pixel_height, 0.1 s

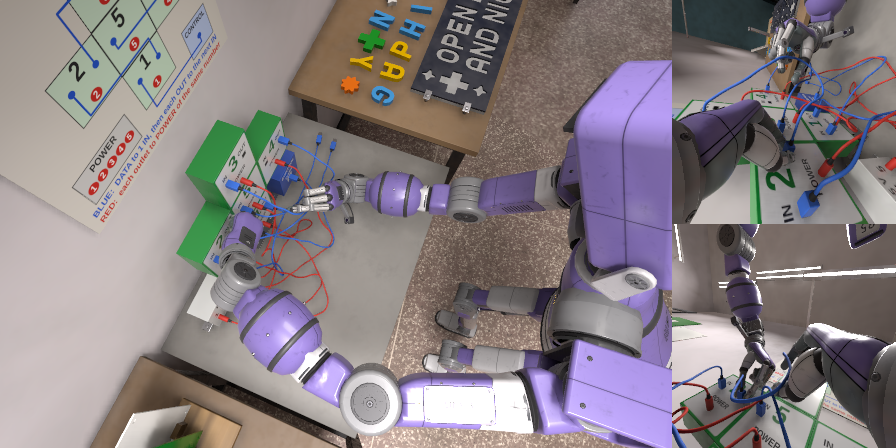R -102 851 361, -93 -19 -31, 30 -88 -37, 13, tips 15 27 124, 15 66 125, 7 44 74, -10 40 66. L -230 840 302, -56 76 33, -46 5 -89, 1, tips 18 -37 124, 16 -60 126, 6 -45 63, -10 -44 55. Base. Camera 1094, -1 93 36, 100 1 0

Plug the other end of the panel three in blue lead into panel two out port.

R293208243500500500501t500500500i500500500m500500500r500500500 L231231253500497501499t500469485i507533483m500500500r500500500 B500500500
